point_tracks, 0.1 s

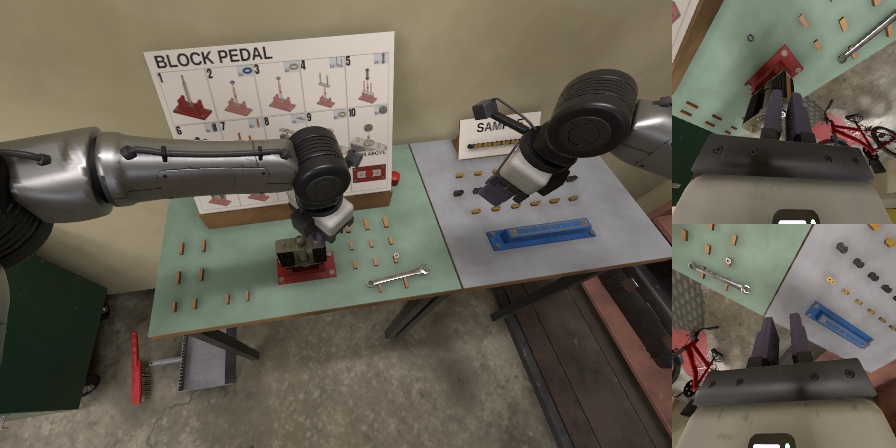R 267 -57 496, -13 39 91, 64 -66 38, 17. L -24 12 527, 0 49 87, 73 60 -34, 10. Base. Head -8 60. Camera 604, 0 -50 -87
0: (552.1, 143.3, 0.386)
1: (489.7, 196.2, 0.488)
2: (499.5, 182.4, 0.503)
10: (318.0, 189.7, 0.422)
11: (327.4, 234.7, 0.522)
12: (315.6, 224.7, 0.532)
base: (0.000, 0.000, 0.000)
head: (-0.144, 1.049)

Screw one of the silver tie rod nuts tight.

0: (552.0, 143.1, 0.386)
1: (489.7, 196.0, 0.488)
2: (499.4, 182.2, 0.503)
10: (319.7, 193.6, 0.419)
11: (325.1, 240.0, 0.516)
12: (321.1, 226.5, 0.530)
